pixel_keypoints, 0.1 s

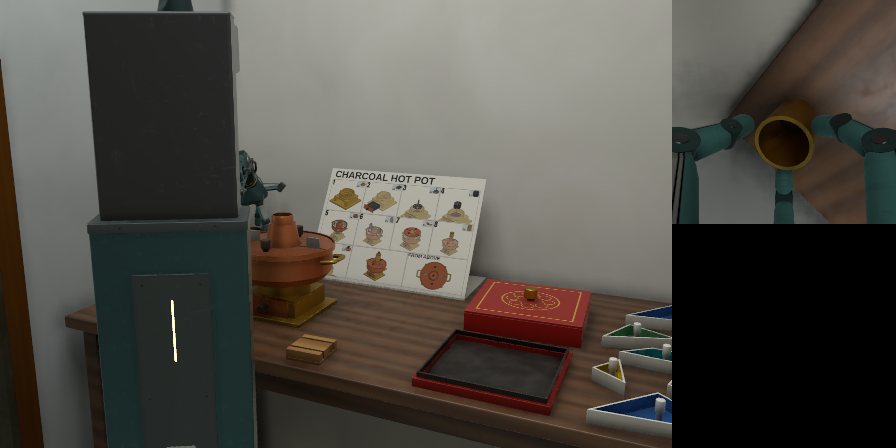R -241 13 1979, 1 88 47, -25 46 -85, 62, tips 0 -41 152, 33 19 152, -33 19 152. Base. Camera 542, 0 -97 -23

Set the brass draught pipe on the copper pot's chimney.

R413455501422500503411522500t500499501i503502501m497502501 B500500500
